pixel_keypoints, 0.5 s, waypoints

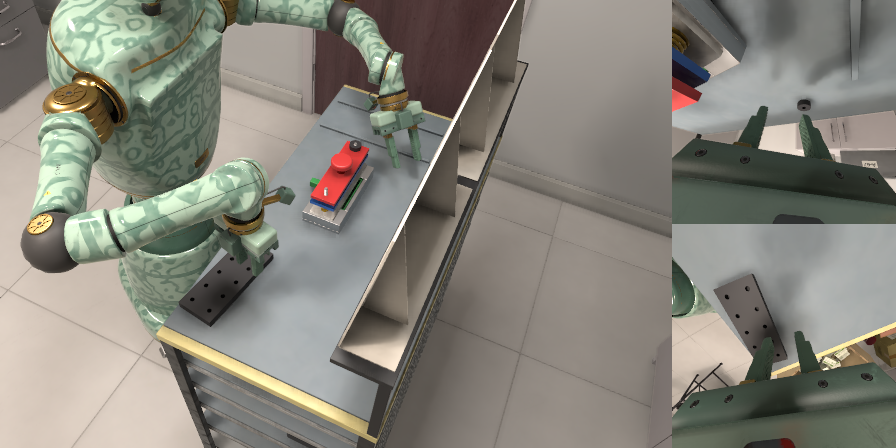R -159 71 1040, -4 63 77, 77 52 -38, 30. L 162 -150 1298, 26 91 32, 90 -35 27, 45. Base. Camera 984, 4 -63 -77

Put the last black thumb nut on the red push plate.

L579348522602415521580428517 B500500500
